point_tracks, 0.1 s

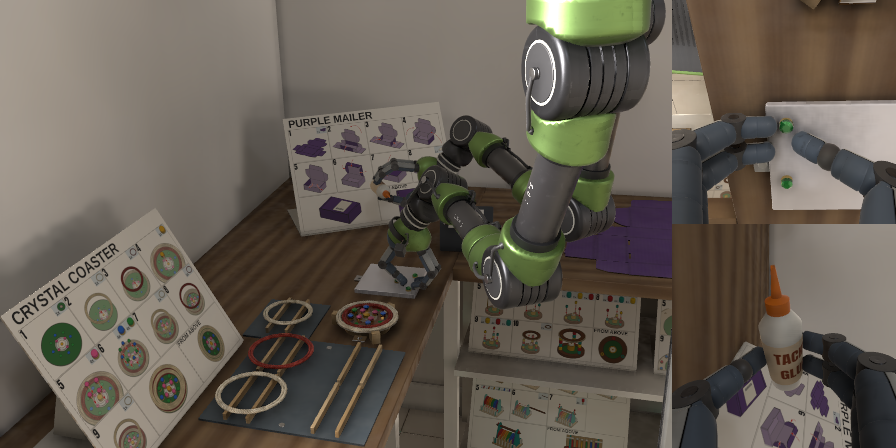R 107 -85 1828, -97 24 11, -26 -88 -40, 26, tips 0 -22 145, 12 21 146, -12 21 146. L 154 129 1652, 5 93 38, -91 -11 40, 11, tips 0 15 130, 12 -14 130, -12 -14 130. Base. Camera 1546, -5 -93 -38
0: (431.9, 173.6, 1.816)
1: (383.5, 195.3, 1.838)
2: (378.7, 177.4, 1.819)
3: (0.000, -0.022, 0.145)
4: (0.012, 0.021, 0.146)
5: (-0.012, 0.021, 0.146)
10: (408.0, 232.1, 1.607)
11: (401.9, 283.9, 1.659)
12: (416.1, 286.0, 1.646)
13: (0.000, 0.015, 0.130)
14: (0.012, -0.014, 0.130)
15: (-0.012, -0.014, 0.130)
base: (0.000, 0.000, 0.000)

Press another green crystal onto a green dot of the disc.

0: (431.9, 173.6, 1.816)
1: (382.8, 192.4, 1.835)
2: (379.5, 180.2, 1.822)
3: (0.000, -0.014, 0.143)
4: (0.012, 0.015, 0.144)
5: (-0.012, 0.015, 0.145)
10: (408.1, 233.5, 1.608)
11: (401.9, 285.3, 1.660)
12: (416.2, 287.5, 1.647)
13: (0.000, 0.015, 0.129)
15: (-0.012, -0.013, 0.130)
